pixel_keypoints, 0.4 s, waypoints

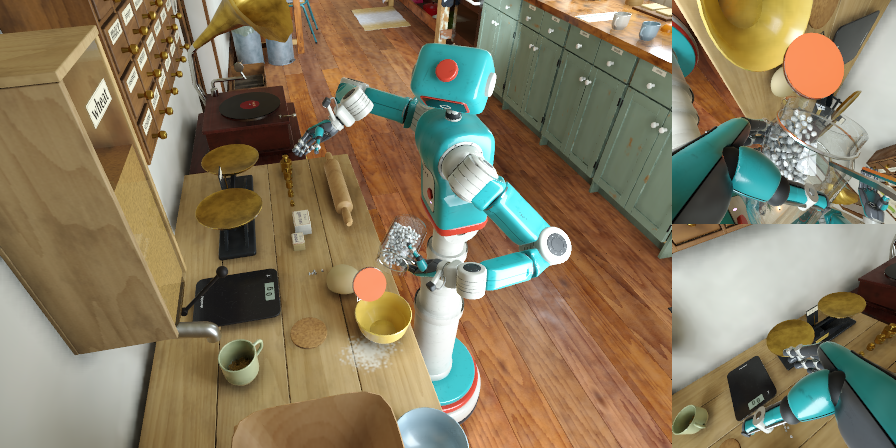R -72 -175 1056, -42 87 -25, -69 -13 71, 63, tips 10 -8 81, 14 69 82, 3 70 83, -8 70 80, -19 69 68. L 154 65 1004, -72 -67 20, 22 -48 -85, 63, tips 13 9 81, 13 -73 80, 2 -71 83, -8 -70 81, -18 -62 71. Camera 890, -5 -76 -64

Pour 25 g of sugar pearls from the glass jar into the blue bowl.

R491329500 L603601499571535493558553489t500449493i500534502m501521500r501507501l501502500
